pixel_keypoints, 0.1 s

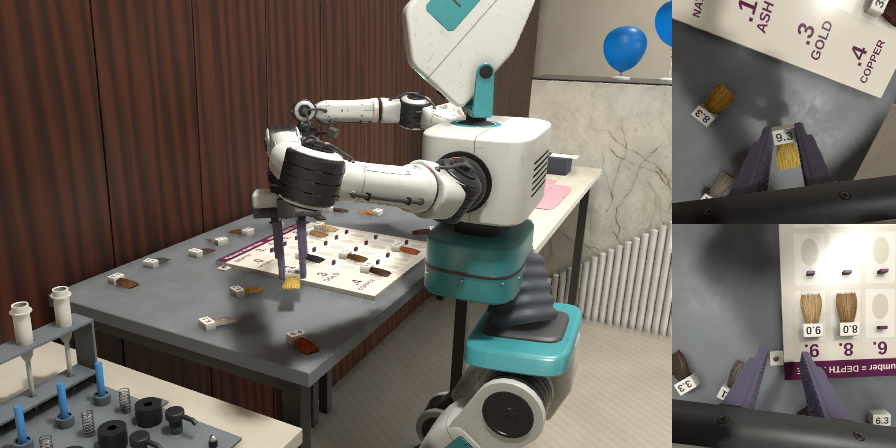R -55 -51 1788, 12 98 18, -64 22 -74, 43. L -86 94 1287, 5 96 28, 100 -4 -3, 30. Base. Camera 524, 1 -96 -29

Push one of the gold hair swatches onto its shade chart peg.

R476404529487464530469468535 L466470537478552539462554535 B500500500
